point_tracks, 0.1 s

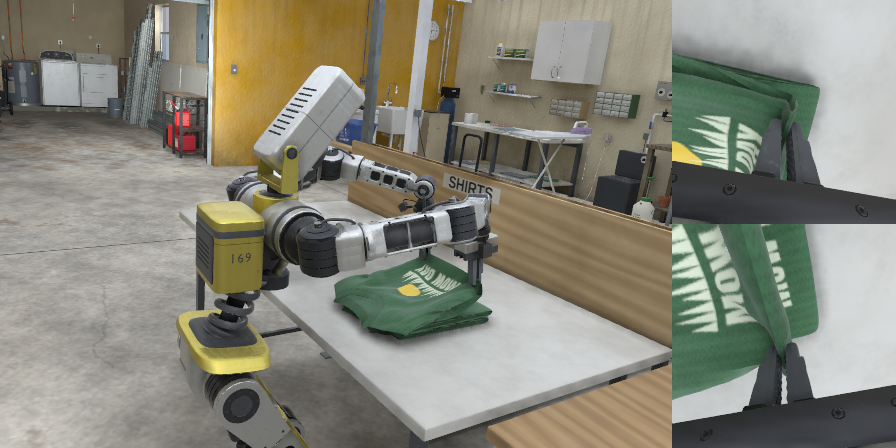R 374 148 1570, 5 94 33, 87 -20 44, 7. L 266 90 1747, 5 94 34, 88 -20 44, 7. Base. Camera 1465, 8 -96 -27
0: (475.6, 236.4, 1.530)
1: (470.2, 279.2, 1.564)
2: (477.8, 276.8, 1.576)
10: (423.9, 215.3, 1.706)
11: (427.6, 252.1, 1.753)
12: (420.1, 254.2, 1.741)
base: (0.000, 0.000, 0.000)

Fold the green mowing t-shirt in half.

0: (477.3, 239.7, 1.537)
1: (472.5, 281.9, 1.573)
2: (479.5, 279.6, 1.584)
10: (425.8, 218.3, 1.712)
11: (429.6, 254.7, 1.759)
12: (422.7, 256.9, 1.748)
